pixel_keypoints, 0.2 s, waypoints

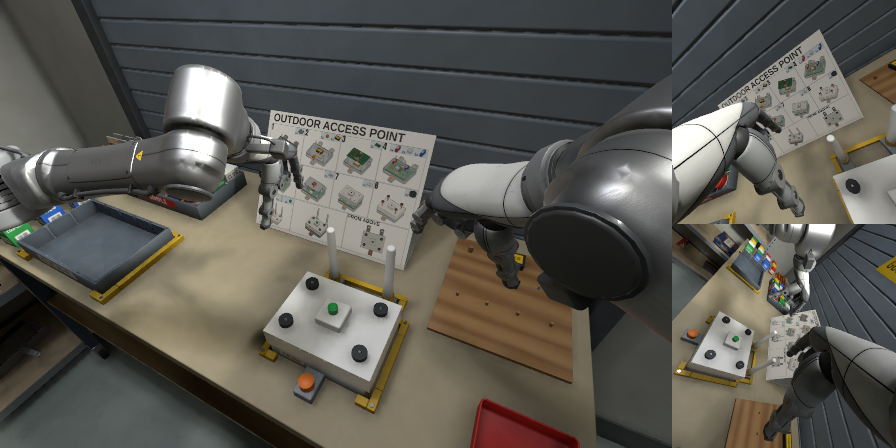R 146 34 392, 19 59 79, -66 -51 54, 74, tips 9 -10 133, 17 112 134, 6 47 81, -10 43 72. L -90 -40 583, 5 76 64, -32 62 -71, 73, tips 9 10 133, 17 -112 134, 7 -47 80, -11 -43 71. Base. Camera 573, -6 -76 -64

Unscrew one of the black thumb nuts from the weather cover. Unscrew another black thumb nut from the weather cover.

R626445515649598482577529496t500500500m500500500r500500500 L437370500438487504458444497t500500500i501500501m500500500r500500500 B500500500
